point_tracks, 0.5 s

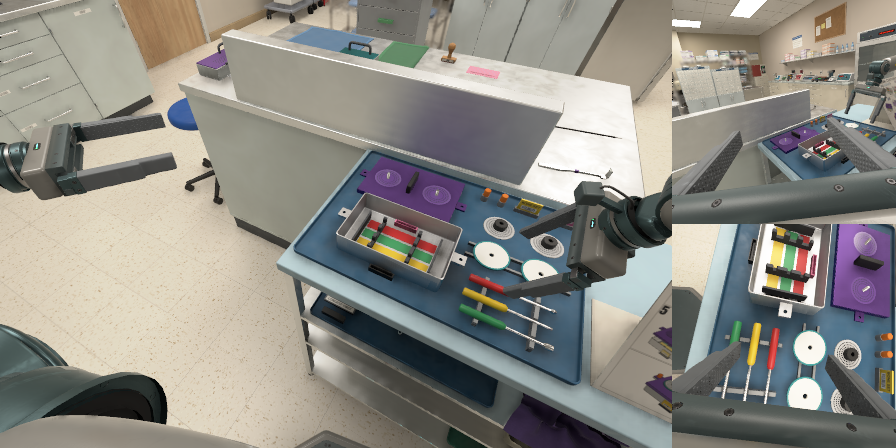R 346 68 585, -28 37 89, 48 -74 46, 128. L -284 -136 509, 89 -30 35, 46 64 -61, 128. Base. Camera 601, 0 -66 -76
0: (583.9, 238.9, 0.478)
1: (511.7, 293.2, 0.551)
2: (528.6, 229.6, 0.619)
10: (72.3, 155.5, 0.466)
11: (165.6, 162.8, 0.463)
12: (154.8, 119.0, 0.554)
base: (0.000, 0.000, 0.000)

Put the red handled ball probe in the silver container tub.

0: (570.8, 253.6, 0.502)
1: (507.9, 288.3, 0.590)
2: (516.7, 255.6, 0.627)
10: (72.3, 155.5, 0.466)
11: (165.7, 162.8, 0.463)
12: (154.8, 119.0, 0.554)
